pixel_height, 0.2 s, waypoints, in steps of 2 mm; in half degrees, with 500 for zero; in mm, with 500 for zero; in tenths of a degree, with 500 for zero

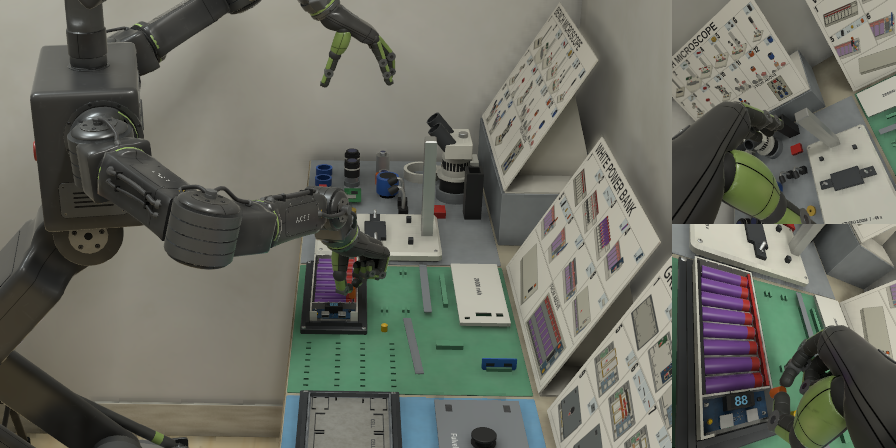R 36 902 1653, 0 100 0, 60 0 80, 0, tips 18 34 107, 19 55 108, 6 44 65, -10 42 58, -22 41 52. L 42 626 1946, 0 100 0, -98 0 -17, 96, tips 15 12 123, 21 -106 124, 4 -106 125, -13 -107 122, -28 -104 102. Base. Camera 1743, 0 43 90, 100 -1 0

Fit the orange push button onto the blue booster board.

R352295416500499500499t500503499i501497498m500500502r500500502l501499502 L356079558500500500500 B500500500
